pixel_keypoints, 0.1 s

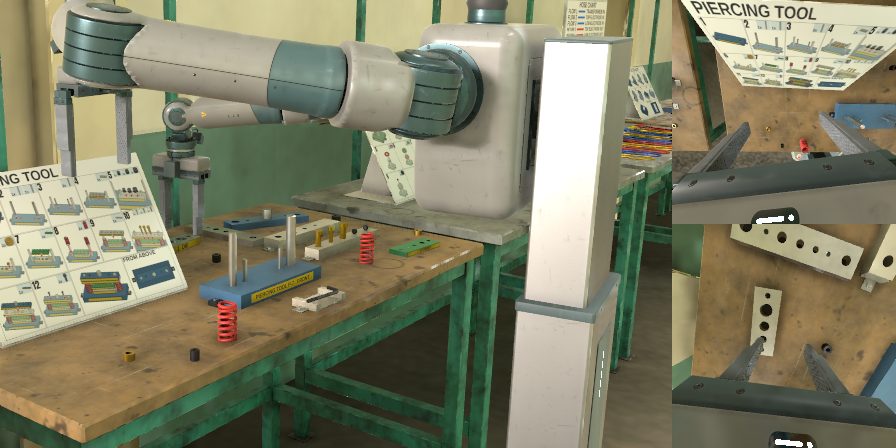R -354 6 2026, -3 97 24, 89 13 -43, 76. L -409 -105 1508, -3 97 24, 44 -21 87, 128. Base. Camera 579, 3 -97 -24

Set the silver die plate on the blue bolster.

R346426499 L260303499 B518498499
